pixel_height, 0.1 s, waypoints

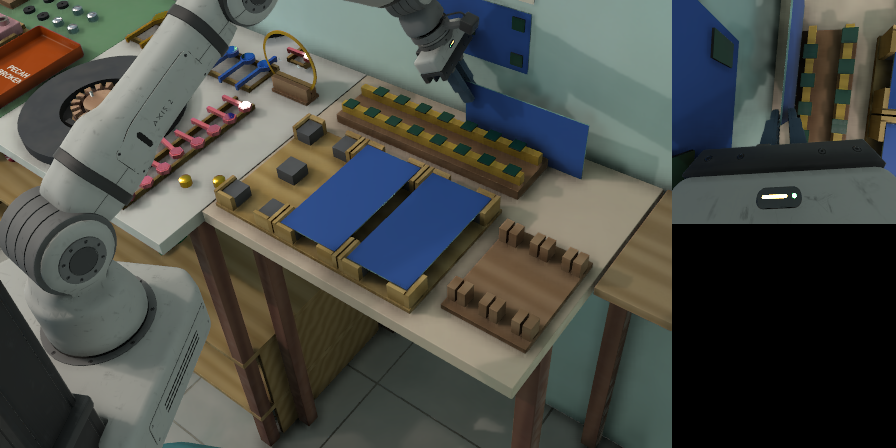R 141 874 1170, 45 89 -9, -49 16 -86, 12. Base. Camera 962, -8 71 70, 99 11 0

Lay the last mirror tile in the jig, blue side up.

R498095101522506522500
